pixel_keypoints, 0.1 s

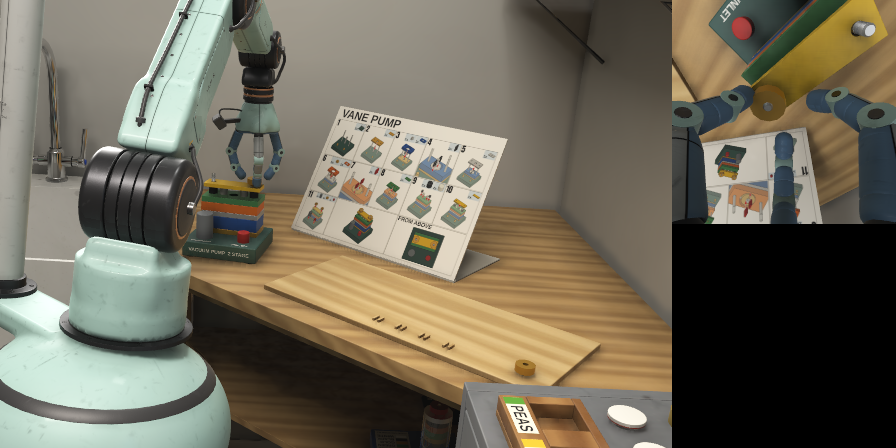R -163 -100 1595, -7 95 31, -17 -31 93, 47, tips 0 -36 148, 26 15 146, -25 15 146. Base. Camera 558, 7 -95 -31

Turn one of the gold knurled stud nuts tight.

R407336505406429506404418503t500507498i501500500m500500500 B500500500
